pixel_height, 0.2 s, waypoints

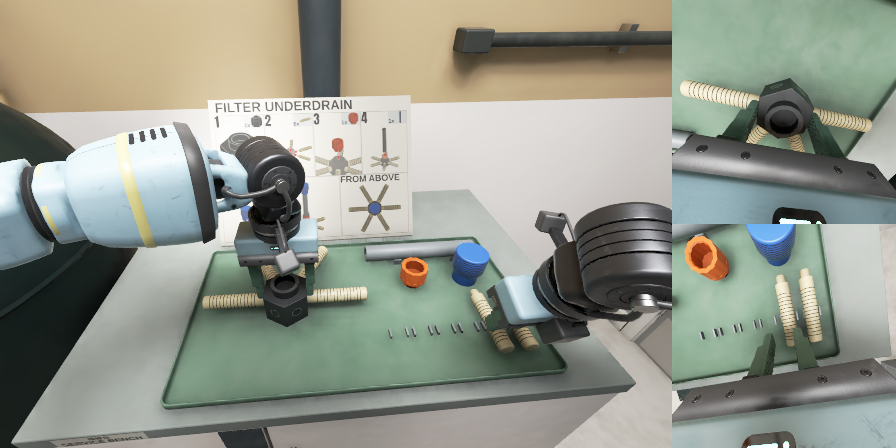R 241 368 263, -3 93 36, 100 -1 10, 27. L -82 376 332, 0 100 0, -100 0 -8, 68. Base. Head -6 37. Camera 431, 0 60 80, 100 0 0

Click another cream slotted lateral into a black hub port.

R511319063500502499500 L284287054500500500489
